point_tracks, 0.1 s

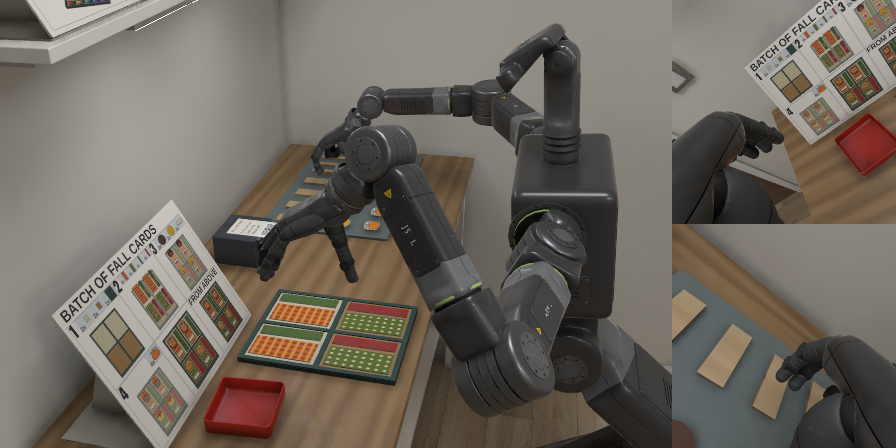R -5 -145 2047, 3 88 47, -96 -10 26, 62, tips 15 9 125, 24 85 125, 7 86 125, -10 40 66, -21 39 59. L -35 66 1071, 3 88 47, 96 10 -25, 96, tips 15 12 123, 21 -106 124, 4 -106 125, -13 -107 122, -28 -104 102. Base. Camera 1725, -3 -88 -47
0: (331.6, 128.0, 1.991)
1: (347.6, 170.9, 2.037)
2: (318.7, 168.4, 2.058)
3: (0.015, 0.009, 0.125)
4: (0.024, 0.085, 0.125)
5: (0.007, 0.086, 0.125)
6: (-0.010, 0.040, 0.066)
7: (-0.021, 0.039, 0.059)
10: (306.5, 193.0, 1.015)
11: (350.0, 273.9, 1.057)
12: (271.9, 264.5, 1.085)
13: (0.015, 0.012, 0.123)
14: (0.021, -0.106, 0.124)
15: (0.004, -0.106, 0.125)
16: (-0.013, -0.107, 0.122)
17: (-0.028, -0.104, 0.102)
base: (0.000, 0.000, 0.000)

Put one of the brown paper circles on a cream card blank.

0: (346.5, 125.0, 2.036)
1: (361.7, 167.1, 2.082)
2: (332.9, 164.7, 2.102)
10: (306.5, 192.9, 1.015)
11: (350.0, 273.9, 1.057)
12: (271.9, 264.5, 1.085)
